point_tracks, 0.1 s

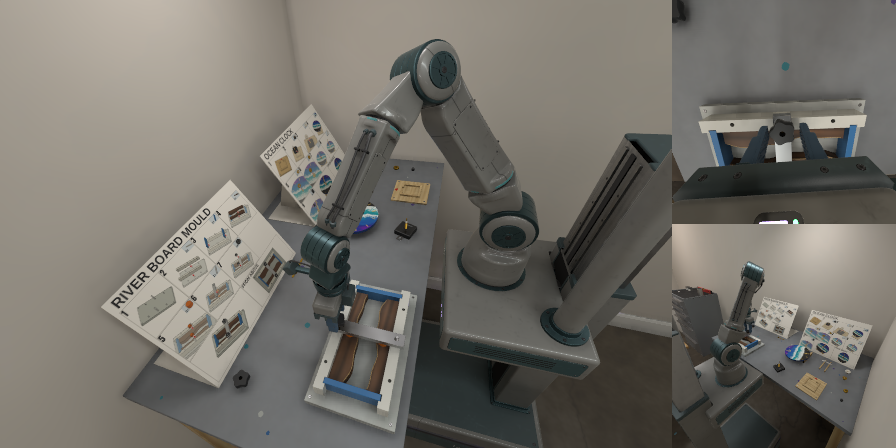R 1 210 686, 9 74 67, 27 -66 70, 43. Base. Camera 704, -9 -74 -66
0: (330.3, 283.6, 0.606)
1: (331.6, 328.3, 0.664)
2: (339.2, 303.6, 0.708)
base: (0.000, 0.000, 0.000)

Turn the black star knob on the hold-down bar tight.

0: (330.4, 283.5, 0.606)
1: (332.9, 324.2, 0.671)
2: (338.2, 307.1, 0.702)
